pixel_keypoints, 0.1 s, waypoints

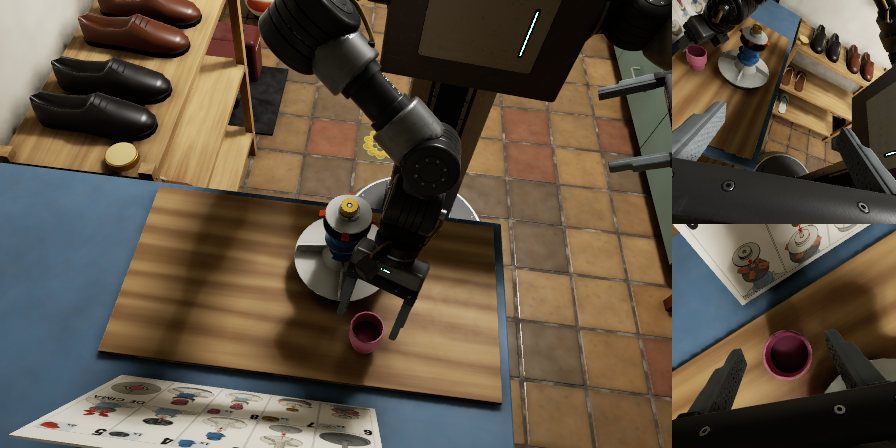R 52 149 854, -27 85 46, -89 -40 21, 79. L 401 -139 784, -88 13 45, 5 -94 35, 110. Base. Camera 1743, 5 -55 -84

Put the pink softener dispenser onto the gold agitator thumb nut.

R556549505560661504504620504 L864329500 B501500500
